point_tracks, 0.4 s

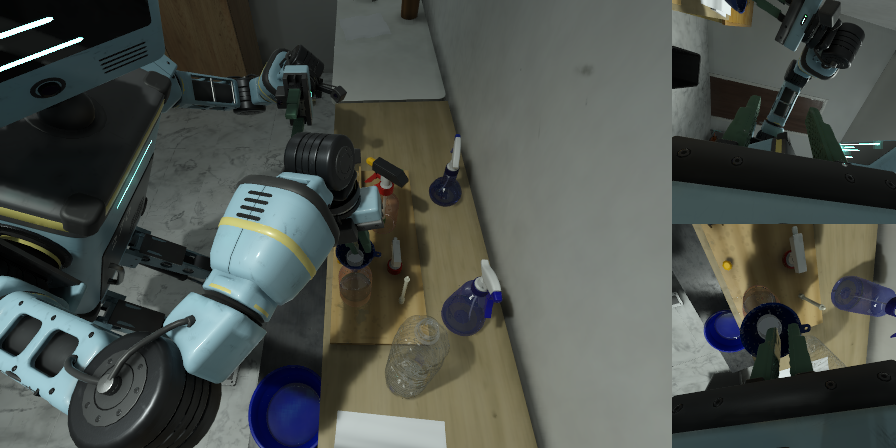R 42 37 605, 30 57 77, 95 -15 -26, 12. L -80 -185 662, -4 81 -58, -4 -59 -81, 52. Base. Camera 720, -5 -58 -81
0: (339.3, 202.1, 0.513)
1: (350.6, 245.7, 0.609)
2: (368.3, 243.3, 0.601)
10: (299.1, 89.1, 0.733)
11: (290.3, 109.8, 0.633)
12: (295.4, 140.7, 0.692)
base: (0.000, 0.000, 0.000)

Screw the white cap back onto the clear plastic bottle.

0: (339.0, 205.0, 0.519)
1: (350.2, 247.8, 0.615)
2: (367.6, 245.4, 0.607)
